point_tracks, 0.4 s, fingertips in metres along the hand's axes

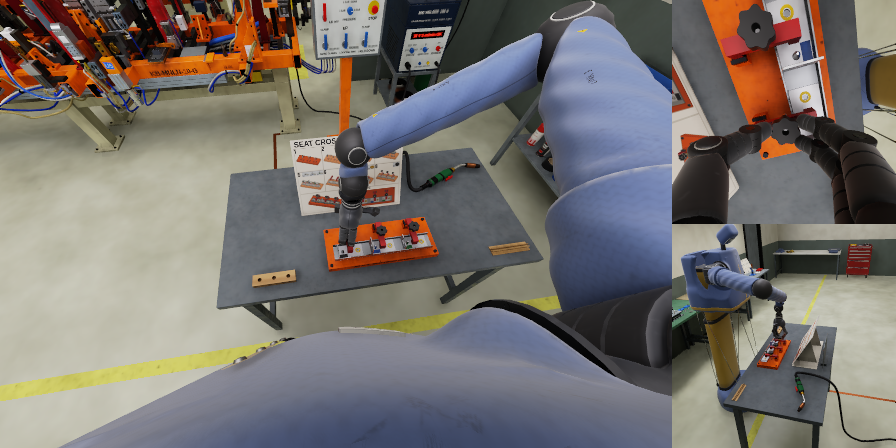R 45 31 850, 0 53 85, -17 84 -52, 30, tips 0 -27 177, 15 25 178, -15 25 178. Base. Head -8 58. Camera 843, 0 -53 -85
0: (349.6, 212.6, 0.749)
1: (348.9, 225.9, 0.863)
2: (346.8, 238.0, 0.838)
3 thumb: (0.000, -0.027, 0.177)
4 index: (0.015, 0.025, 0.178)
5 middle: (-0.015, 0.025, 0.178)
base: (0.000, 0.000, 0.000)
head: (-0.139, 1.013)

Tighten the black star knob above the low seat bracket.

0: (350.2, 212.8, 0.748)
1: (350.7, 229.0, 0.857)
2: (345.8, 235.2, 0.843)
3 thumb: (0.000, -0.012, 0.171)
4 index: (0.015, 0.014, 0.174)
5 middle: (-0.015, 0.013, 0.174)
